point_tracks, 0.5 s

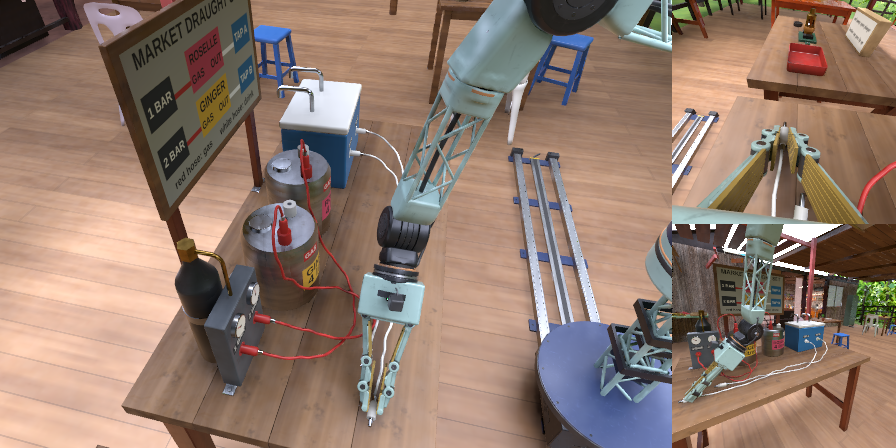R 75 344 840, -17 98 -3, -97 -16 17, 15. Camera 851, 1 -73 -68
0: (383.5, 337.2, 0.844)
1: (382.2, 399.7, 0.837)
2: (364.5, 395.5, 0.843)

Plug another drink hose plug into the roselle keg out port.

0: (382.8, 313.1, 0.809)
1: (378.6, 376.2, 0.810)
2: (368.2, 374.1, 0.813)
